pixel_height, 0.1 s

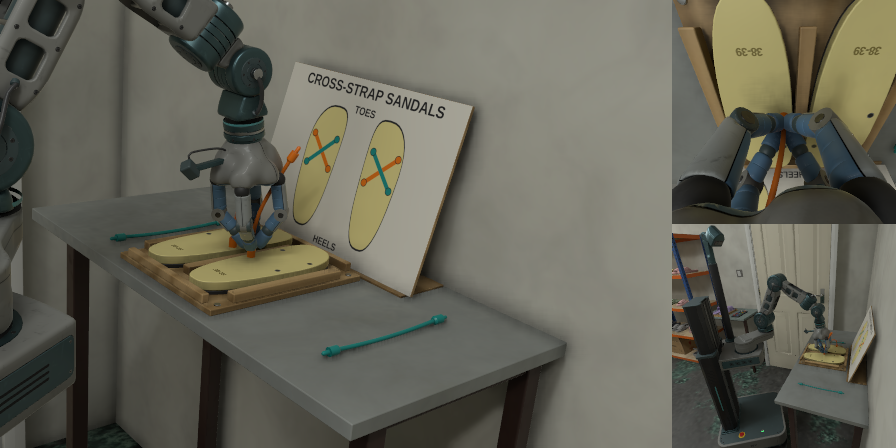R -88 429 1248, 12 99 10, 7 -11 99, 3, tips 0 -11 157, 10 0 158, 0 12 157, -12 0 157. Base. Camera 490, 3 30 95, 100 -10 0

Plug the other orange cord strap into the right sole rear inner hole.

R250237061500500500508t500497500i503500500m500506500r494500500 B500500500
